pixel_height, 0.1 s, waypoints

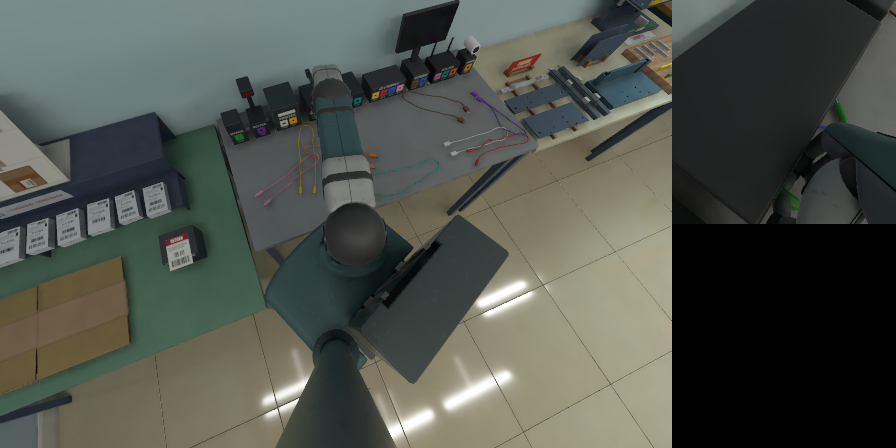R -92 874 840, -60 80 -2, 75 57 34, 0, tips 16 36 106, 19 55 108, 6 45 63. Base. Head -46 69. Camera 903, 0 93 36, 100 0 0

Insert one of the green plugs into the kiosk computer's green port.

R314117029500501500500t502508497i502492495m500500500 E501500
